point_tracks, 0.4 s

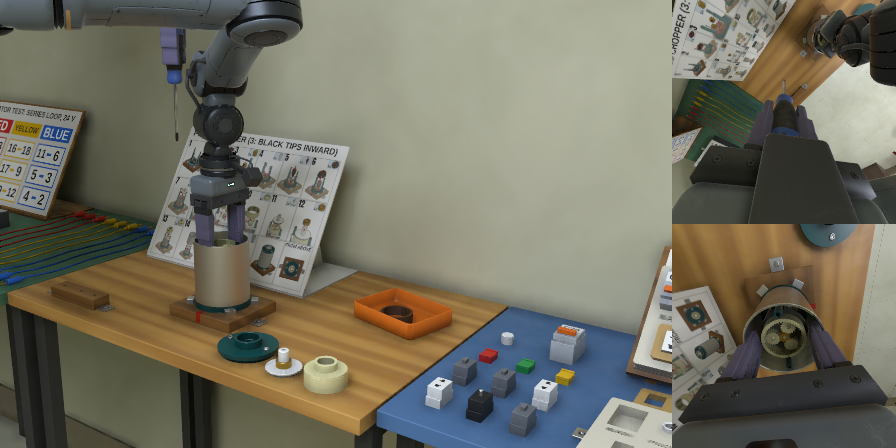R -197 34 1309, -2 96 27, -56 22 -80, 64. L -286 -294 1346, -2 96 27, -9 26 -96, 30. Base. Camera 514, 1 -96 -27
0: (218.7, 174.1, 1.277)
1: (236.7, 236.8, 1.343)
2: (203.4, 248.5, 1.276)
10: (170.4, -15.0, 1.314)
11: (169.0, 57.0, 1.322)
12: (177.3, 55.5, 1.370)
base: (0.000, 0.000, 0.000)

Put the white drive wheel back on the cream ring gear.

0: (218.6, 174.5, 1.277)
1: (237.7, 236.8, 1.345)
2: (202.3, 249.3, 1.274)
10: (170.3, -15.3, 1.314)
11: (171.5, 56.2, 1.336)
12: (174.9, 55.6, 1.355)
